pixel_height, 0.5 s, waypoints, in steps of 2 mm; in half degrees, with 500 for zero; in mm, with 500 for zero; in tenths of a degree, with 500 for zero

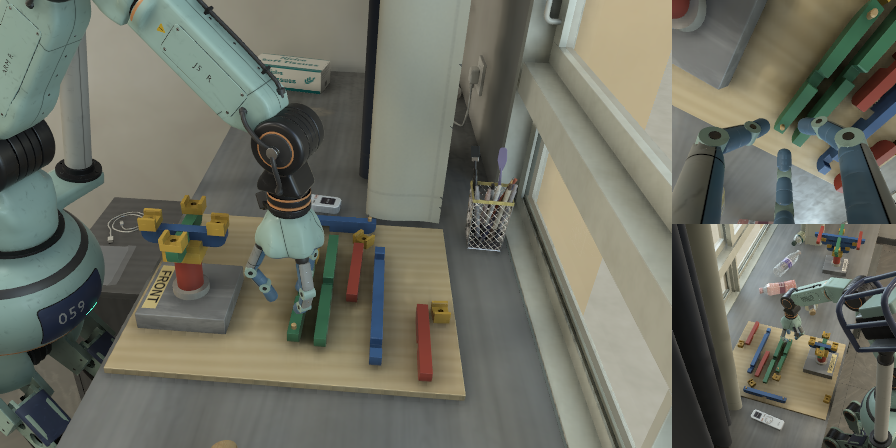R -50 573 698, 0 100 0, 100 0 -1, 38, tips 0 -27 146, 23 13 147, -23 14 147. Base. Camera 1466, 2 54 84, 100 -3 0

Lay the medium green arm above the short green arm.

R297309433500509500499t500500500i500499500m500500500 B500500500
